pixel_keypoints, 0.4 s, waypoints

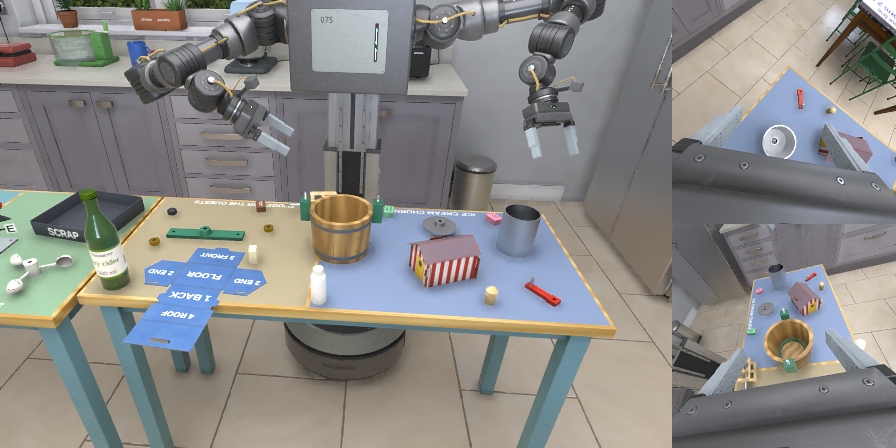R -121 -203 1057, 83 47 30, 0 54 -84, 110. L 542 -178 1081, 16 98 -11, -93 12 -35, 110. Base. Camera 702, 1 -85 -52

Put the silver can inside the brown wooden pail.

R405333500 L675395566665467582703454576 B500500500
